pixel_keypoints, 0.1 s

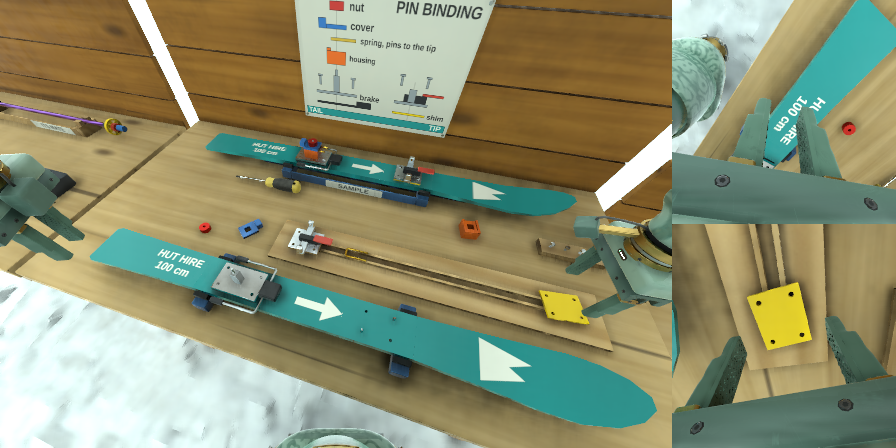R 433 114 443, 0 62 78, 21 -76 61, 70. L -402 29 377, -1 62 79, -11 -78 61, 24. Base. Head 0 49. Camera 502, 0 -62 -78

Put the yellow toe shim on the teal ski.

R807551524753639521735570518 L146438502238510502222547502 B500500500
